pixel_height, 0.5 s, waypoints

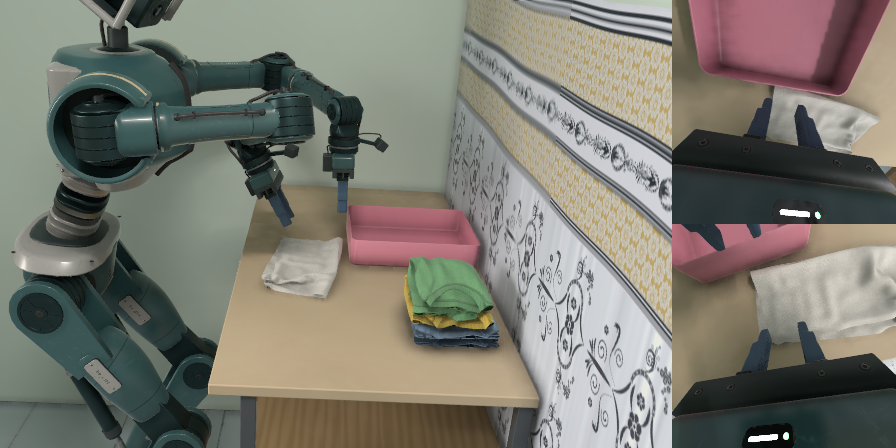R -74 572 1481, 49 87 -5, -5 -3 -100, 38. L 47 543 1502, 4 100 -5, -2 -5 -100, 33. Base. Camera 646, 2 37 93, 100 -6 0

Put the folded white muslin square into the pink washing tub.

R287220051497505500500 L335224051500500502500 B500500500
